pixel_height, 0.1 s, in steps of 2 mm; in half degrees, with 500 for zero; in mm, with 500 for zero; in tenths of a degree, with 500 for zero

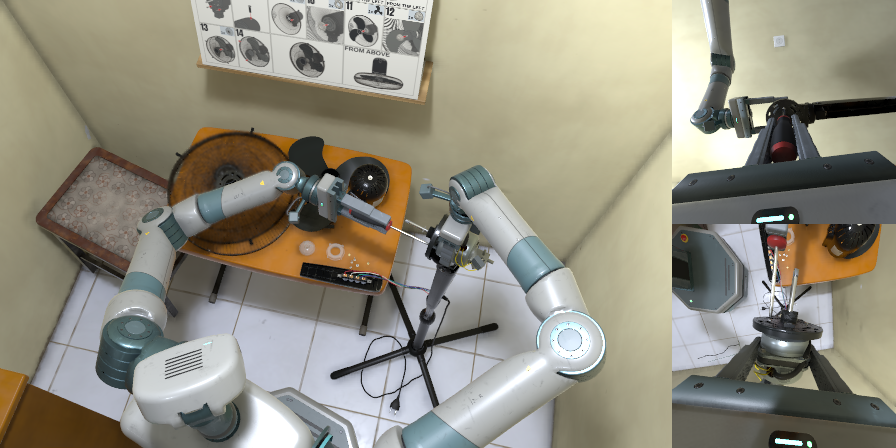R 231 1275 563, 1 100 -1, 51 0 86, 81. L 74 1275 618, 87 -2 -49, -1 100 -5, 30. Base. Camera 2259, -3 90 44, 100 3 0

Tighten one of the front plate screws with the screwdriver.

R453244492500501500490 L384223491564498464490 B500500500
